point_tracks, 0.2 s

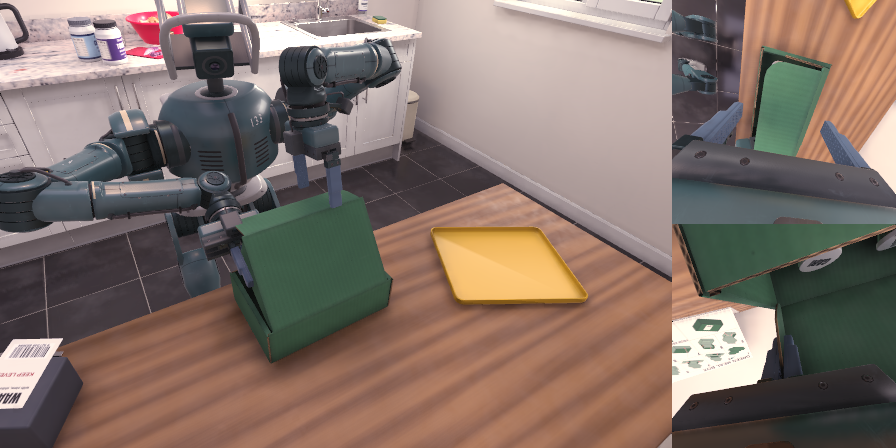R -141 90 680, 46 74 -49, 88 -30 37, 3. L -32 -62 728, 9 89 45, 52 35 -78, 109. Base. Camera 1473, 3 -79 -61
0: (227.8, 223.6, 0.738)
1: (244.9, 278.8, 0.675)
2: (257.8, 274.0, 0.684)
10: (309.5, 122.7, 0.673)
11: (336.2, 199.7, 0.677)
12: (301.3, 179.6, 0.778)
base: (0.000, 0.000, 0.000)

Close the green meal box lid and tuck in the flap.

0: (228.4, 224.2, 0.738)
1: (244.7, 279.9, 0.676)
2: (258.4, 275.0, 0.685)
10: (311.0, 130.2, 0.681)
11: (337.4, 206.3, 0.685)
12: (302.6, 185.6, 0.786)
